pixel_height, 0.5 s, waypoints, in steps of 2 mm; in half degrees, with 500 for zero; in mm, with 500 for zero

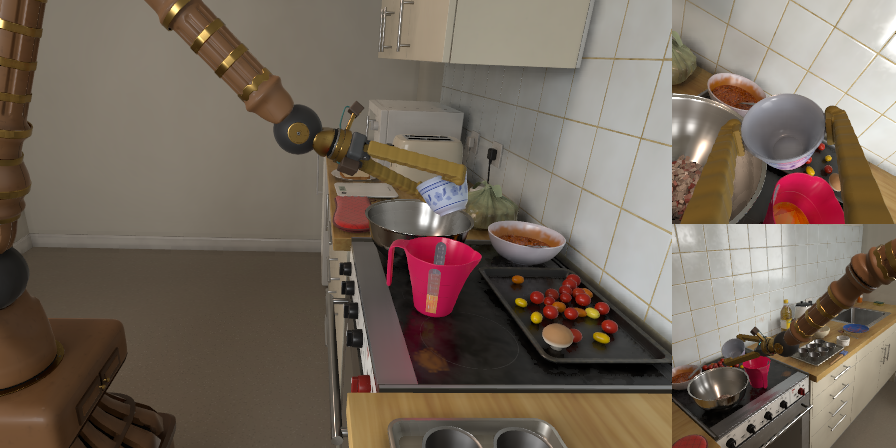R 230 247 902, 94 33 10, 28 -55 -78, 108. Camera 1390, 1 36 93, 100 -4 0

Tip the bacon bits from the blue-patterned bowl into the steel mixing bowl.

R451198574528527512490
